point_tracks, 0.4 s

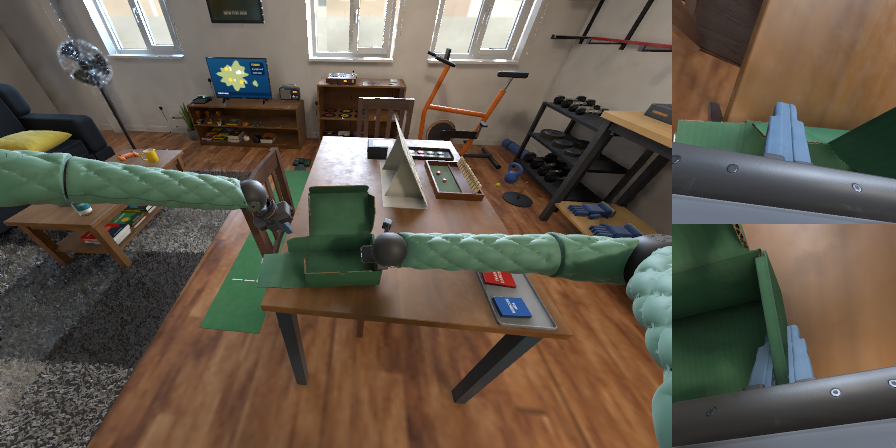R 126 108 813, -3 21 98, 100 -3 4, 9. L -162 20 840, 34 46 82, 93 -32 -20, 0. Base. Head 0 40. Camera 641, 0 -76 -65
0: (381.0, 252.3, 0.696)
1: (369.0, 255.9, 0.812)
2: (377.7, 255.6, 0.813)
10: (267.8, 211.3, 0.741)
11: (290.2, 227.9, 0.838)
12: (285.0, 229.7, 0.842)
base: (0.000, 0.000, 0.000)
head: (-0.002, 0.700)

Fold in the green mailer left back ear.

0: (381.1, 254.8, 0.699)
1: (370.2, 256.8, 0.816)
2: (376.3, 256.6, 0.817)
10: (270.8, 231.1, 0.733)
11: (293.0, 245.4, 0.830)
12: (287.7, 247.2, 0.834)
base: (0.000, 0.000, 0.001)
